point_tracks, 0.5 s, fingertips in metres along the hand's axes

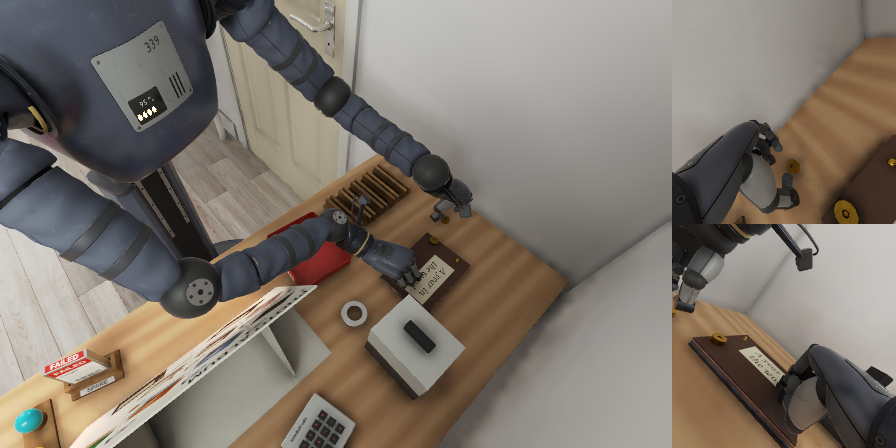R 170 123 798, 45 67 59, 79 2 -62, 0, tips 21 44 80, 17 51 125, 6 44 75, -10 40 66, -22 39 60. L 288 -24 898, -3 57 82, -88 38 -29, 21, tips 17 -22 106, 17 -72 107, 6 -44 74, -10 -40 66, -22 -39 59. Base. Camera 743, 3 -57 -82
0: (390.5, 243.8, 0.727)
1: (405.2, 276.2, 0.804)
2: (413.2, 277.2, 0.792)
3 thumb: (0.021, 0.044, 0.080)
4 index: (0.017, 0.051, 0.125)
5 middle: (0.006, 0.044, 0.075)
6 ring: (-0.010, 0.040, 0.066)
7 little: (-0.022, 0.039, 0.060)
10: (461.5, 183.0, 0.799)
11: (440.1, 216.8, 0.892)
12: (452.5, 211.0, 0.904)
13 thumb: (0.017, -0.022, 0.106)
14 index: (0.017, -0.072, 0.107)
15 middle: (0.006, -0.044, 0.074)
16 ring: (-0.010, -0.040, 0.066)
17 little: (-0.022, -0.039, 0.059)
base: (0.000, 0.000, 0.000)

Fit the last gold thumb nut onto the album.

0: (389.6, 249.0, 0.738)
1: (402.7, 280.7, 0.816)
2: (410.6, 281.8, 0.804)
3 thumb: (0.021, 0.045, 0.080)
4 index: (0.018, 0.044, 0.122)
5 middle: (0.006, 0.044, 0.074)
10: (462.1, 184.0, 0.802)
11: (440.6, 217.5, 0.895)
12: (452.9, 211.8, 0.906)
15 middle: (0.006, -0.044, 0.075)
17 little: (-0.021, -0.039, 0.059)
